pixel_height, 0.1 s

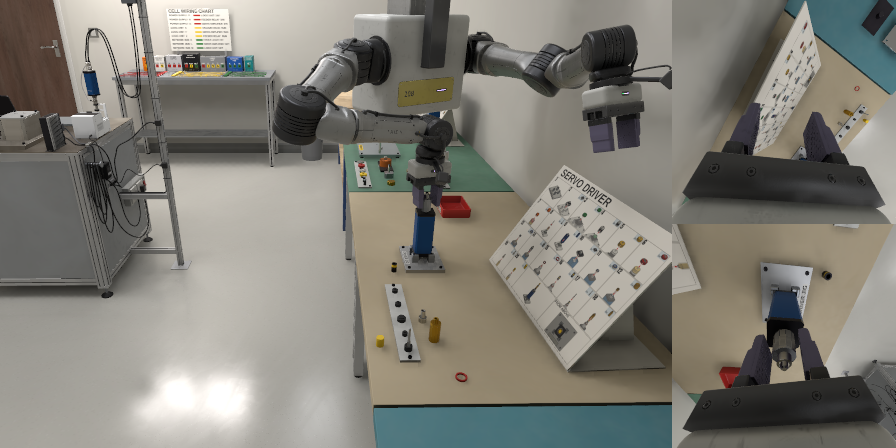R 229 461 1123, 0 100 0, -96 0 -29, 36. L 523 245 881, 16 93 -32, -92 2 -40, 55. Base. Camera 633, 0 42 91, 100 0 0

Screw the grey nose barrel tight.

R426199173500443500500 L615143388
